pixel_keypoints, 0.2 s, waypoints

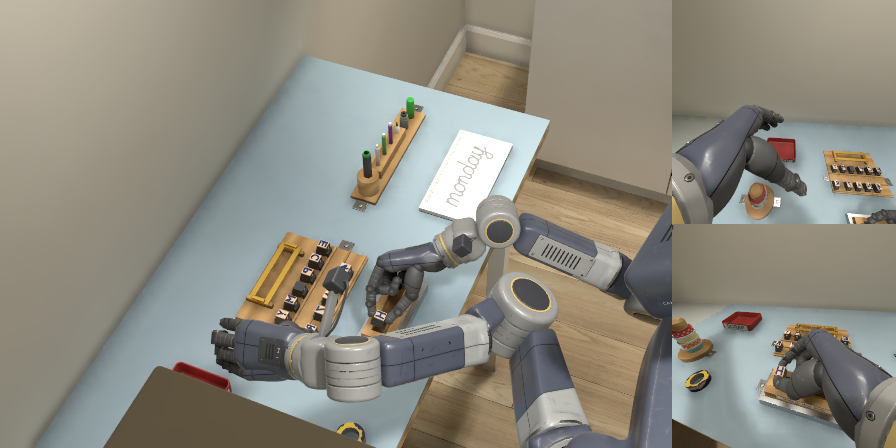R 74 142 1799, -35 91 21, -90 -39 19, 5, tips 15 33 124, 16 61 126, 6 45 63, -10 43 56, -22 42 51. L -93 146 1521, -1 0 100, 100 9 1, 96, tips 15 12 123, 21 -106 124, 4 -106 125, -13 -107 122, -28 -104 102. Camera 1545, -6 -64 -77

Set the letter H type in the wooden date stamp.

R572529500551634501538626500t501511497i501490497m500500500r500499500l501499500 L426671500473664500389653500
